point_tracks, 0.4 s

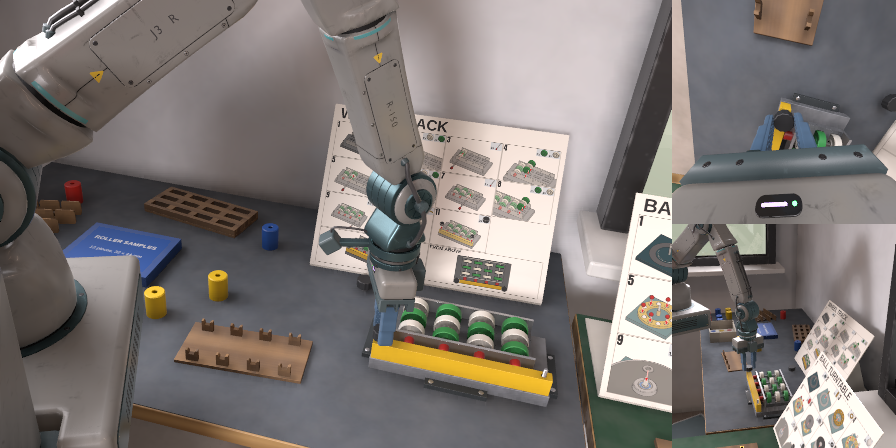R 69 152 907, -6 86 50, -11 -50 86, 28. Base. Camera 648, 7 -87 -50
0: (391.4, 258.4, 0.847)
1: (385.3, 338.7, 0.886)
2: (379.6, 317.2, 0.928)
base: (0.000, 0.000, 0.000)

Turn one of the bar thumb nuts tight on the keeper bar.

0: (391.4, 258.4, 0.847)
1: (382.1, 335.7, 0.892)
2: (382.8, 320.0, 0.923)
